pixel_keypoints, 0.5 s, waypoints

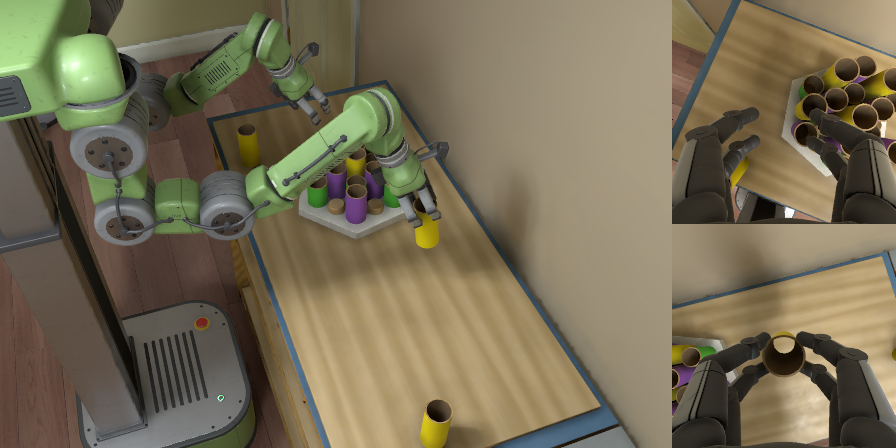R 167 -29 1302, 43 59 68, 10 72 -69, 27, tips 19 -21 146, 18 21 146, -18 22 146, -18 -22 146. L -58 -264 1564, 34 40 85, 64 56 -52, 56, tips 18 36 146, 18 -36 146, -18 -37 146, -18 36 146. Base. Camera 1165, 0 -68 -74

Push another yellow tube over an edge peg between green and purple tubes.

R523326585539375582546388593t500508497i500488496m500487496r500513495 L388297521424345526397326521t500500500i500500500m500500500r500501500 B500500500
